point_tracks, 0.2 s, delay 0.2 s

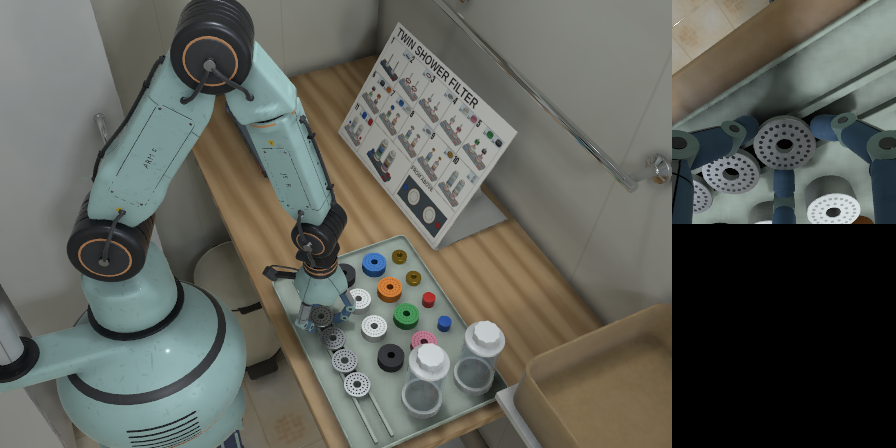R -28 172 1289, 0 66 75, 60 -60 53, 45, tips 0 -30 147, 27 16 147, -26 15 147. Base. Camera 1950, 1 -66 -75
0: (319.5, 275.7, 1.199)
1: (309.6, 325.8, 1.271)
2: (330.8, 302.7, 1.306)
3: (0.000, -0.030, 0.147)
4: (0.027, 0.016, 0.147)
5: (-0.026, 0.015, 0.147)
base: (0.000, 0.000, 0.000)

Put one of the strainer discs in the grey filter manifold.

0: (319.4, 275.7, 1.199)
1: (312.4, 322.6, 1.276)
2: (327.9, 305.7, 1.301)
3: (0.000, -0.018, 0.142)
4: (0.012, 0.007, 0.141)
5: (-0.011, 0.006, 0.140)
